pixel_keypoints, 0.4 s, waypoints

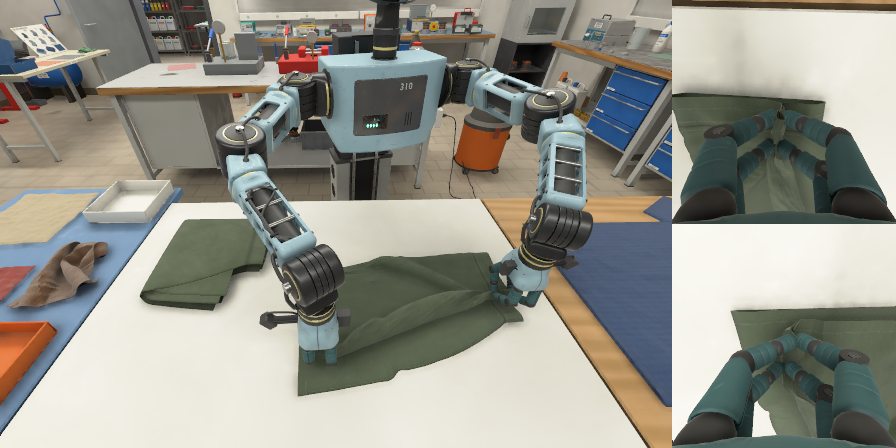R -28 236 559, 2 76 65, -6 -65 76, 0, tips 18 6 127, 19 18 129, -19 8 132, -19 -7 132. L 368 155 653, 1 69 73, 6 72 -69, 1, tips 18 5 127, 19 -12 128, -19 -16 129, -19 -1 127. Base. Camera 571, -1 -78 -62

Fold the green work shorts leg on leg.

R480636501484698500484682500t500522481i500463475m500454458r500546458 L692557501668610504666602497t500477485i500536473m500540472r500466469 B500500500
